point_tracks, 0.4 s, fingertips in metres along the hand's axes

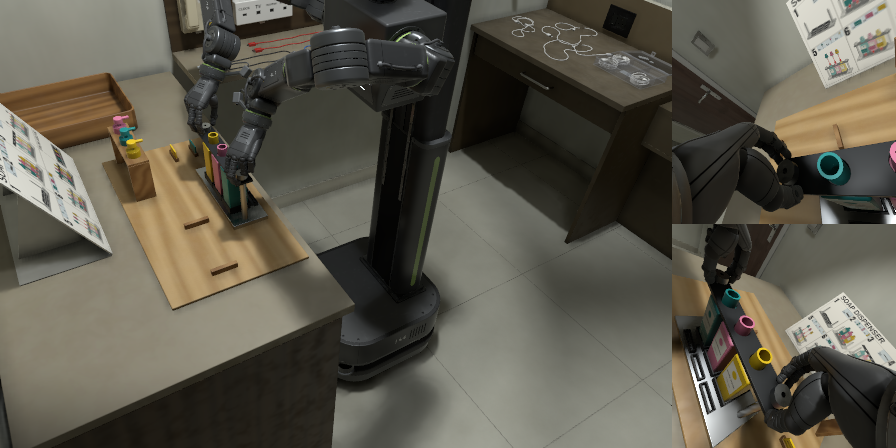R -325 -246 1380, -5 74 67, -54 55 -64, 33, tips 12 16 104, 20 62 106, 5 62 105, -9 35 54, -18 34 49. L -213 -112 1241, -5 74 68, 48 -58 66, 33, tips 12 -17 104, 20 -62 105, 5 -62 105, -8 -35 54, -18 -33 49. Base. Camera 1698, 4 -75 -66
0: (199.8, 81.1, 1.300)
1: (212.7, 120.3, 1.397)
2: (198.2, 129.5, 1.363)
3 thumb: (0.012, 0.016, 0.104)
4 index: (0.020, 0.062, 0.106)
5 middle: (0.005, 0.062, 0.105)
6 ring: (-0.009, 0.035, 0.054)
7 little: (-0.018, 0.034, 0.049)
10: (236.5, 127.9, 1.160)
11: (247.2, 167.3, 1.259)
12: (233.2, 179.5, 1.224)
13 thumb: (0.012, -0.017, 0.104)
14 index: (0.020, -0.062, 0.105)
15 middle: (0.005, -0.062, 0.105)
16 ring: (-0.008, -0.035, 0.054)
17 little: (-0.018, -0.033, 0.049)
base: (0.000, 0.000, 0.000)

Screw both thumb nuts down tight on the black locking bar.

0: (199.3, 80.8, 1.301)
1: (208.1, 119.4, 1.400)
2: (201.9, 130.4, 1.361)
6 ring: (-0.009, 0.034, 0.056)
7 little: (-0.018, 0.033, 0.048)
10: (236.6, 127.3, 1.160)
11: (239.5, 167.0, 1.257)
12: (241.3, 179.5, 1.222)
13 thumb: (0.013, -0.024, 0.103)
14 index: (0.019, -0.059, 0.104)
15 middle: (0.005, -0.060, 0.104)
16 ring: (-0.008, -0.034, 0.055)
17 little: (-0.018, -0.033, 0.050)
